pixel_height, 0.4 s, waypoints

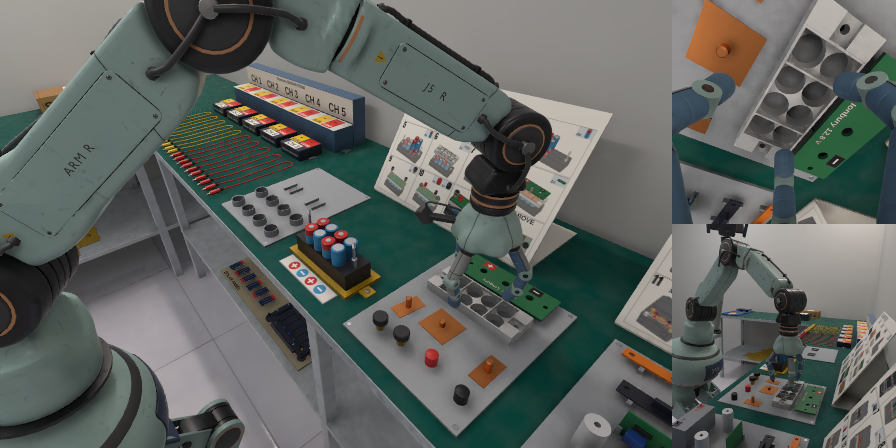R 198 434 441, 0 100 0, 80 0 60, 79, tips 0 -48 147, 41 24 146, -41 24 147. Base. Camera 490, -3 57 82, 100 5 0

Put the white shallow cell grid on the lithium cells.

R473299024500501500501t500500500i500501501m500500500 B500500500
